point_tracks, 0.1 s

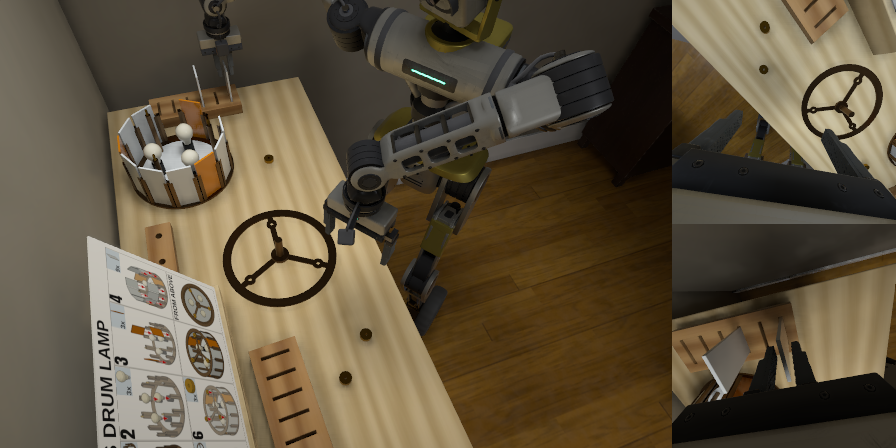R -319 -442 1343, -3 58 81, 94 -25 22, 22. L 40 34 865, -4 58 81, -84 -46 29, 110. Base. Camera 969, 4 -58 -81
0: (217.3, 31.6, 1.246)
1: (217.2, 71.0, 1.339)
2: (231.6, 68.4, 1.348)
10: (361.7, 201.2, 0.768)
11: (327.3, 224.8, 0.884)
12: (386.8, 258.2, 0.846)
base: (0.000, 0.000, 0.000)

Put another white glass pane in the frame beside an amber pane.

0: (217.3, 31.5, 1.245)
1: (221.0, 70.3, 1.341)
2: (227.9, 69.0, 1.345)
